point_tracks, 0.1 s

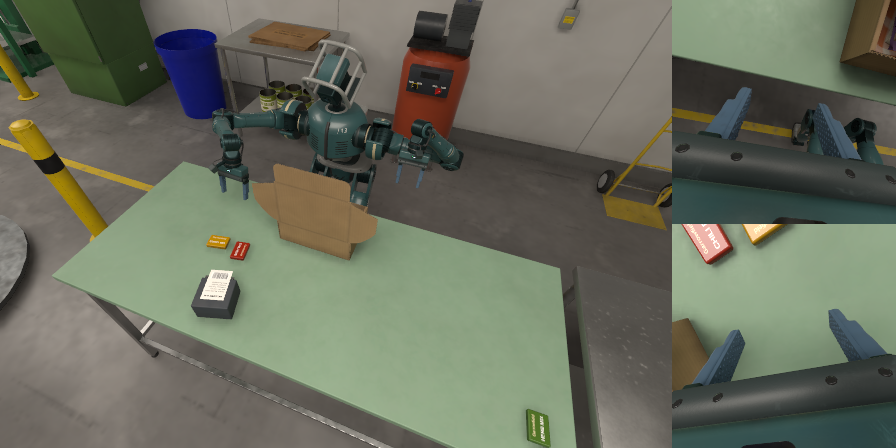R -401 -124 1315, -10 82 57, -91 -31 28, 94. L 282 -164 1305, -15 88 44, -93 -27 23, 70. Base. Camera 1857, 2 -68 -74
0: (231.6, 164.0, 1.247)
1: (245.8, 195.9, 1.299)
2: (222.1, 187.8, 1.331)
10: (414.6, 151.4, 1.252)
11: (395.6, 178.5, 1.316)
12: (418.1, 184.1, 1.295)
base: (0.000, 0.000, 0.000)

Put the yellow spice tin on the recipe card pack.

0: (226.6, 171.3, 1.244)
1: (241.6, 203.0, 1.294)
2: (216.1, 196.4, 1.318)
10: (414.6, 151.5, 1.252)
11: (395.6, 178.6, 1.316)
12: (418.1, 184.2, 1.295)
